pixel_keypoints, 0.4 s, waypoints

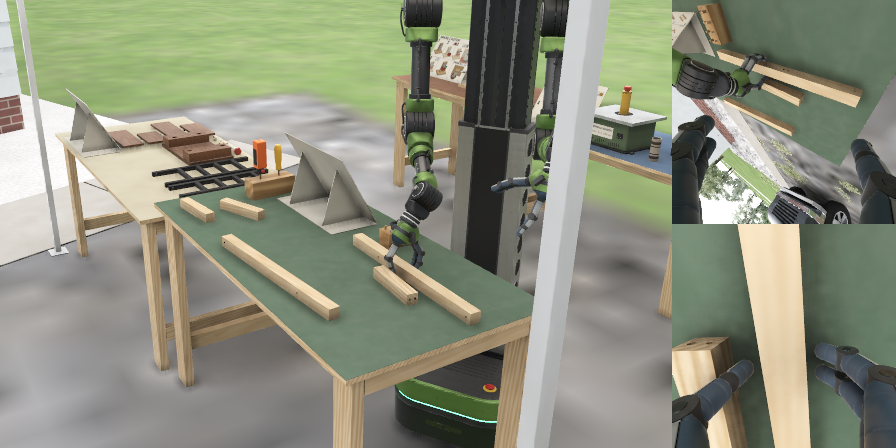R 209 135 2275, -1 92 39, 87 -18 45, 59, tips 0 -38 145, 12 38 146, -12 38 147. L 468 -40 1988, -68 56 47, 30 80 -52, 126, tips 0 75 145, 12 -74 147, -12 -74 147. Base. Camera 1815, 0 -92 -38

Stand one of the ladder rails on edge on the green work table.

R568511500557567502575561499t500508500i500492500m500492500 L707438500 B500500500
